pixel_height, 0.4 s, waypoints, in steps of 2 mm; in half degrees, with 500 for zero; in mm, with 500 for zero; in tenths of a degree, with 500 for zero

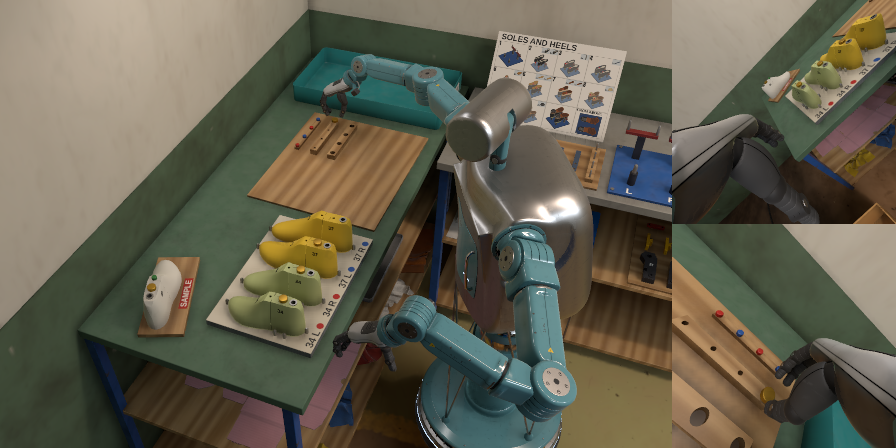R -43 1379 2083, 0 100 0, -92 0 39, 33, tips 15 23 125, 24 71 126, 6 70 125. L 31 1249 941, 0 100 0, 91 0 -41, 96, tips 15 12 123, 21 -106 124, 4 -106 125. Base. Camera 2246, -2 67 74, 100 3 0

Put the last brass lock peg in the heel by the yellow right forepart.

R334117421500500499501t500500500i500500500m500500500 L366356498500500500500t500500500i500500500m500500500
